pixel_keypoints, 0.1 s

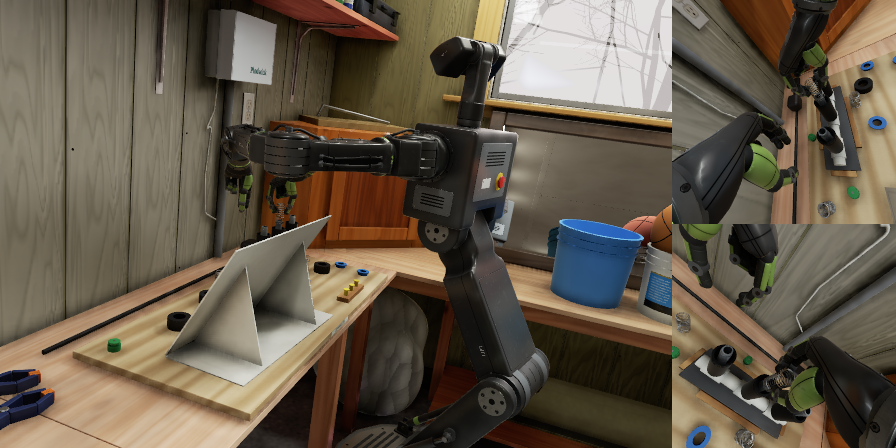R -168 -44 1618, -12 96 24, -96 -17 24, 21, tips 15 28 124, 24 63 126, 6 64 125, -10 41 60, -21 40 54. L -260 -52 1484, -12 96 24, 9 25 -96, 35, tips 15 -22 124, 23 -71 125, 7 -72 125, -9 -40 66, -22 -39 60. Base. Camera 584, 12 -96 -24

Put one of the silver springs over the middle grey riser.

R448419500448477501440476499t500507498i499496499m500496499r500501499l501500500 L410407500406475497407468503t500500500i500500500m500500500r500500500l500500499 B500500500
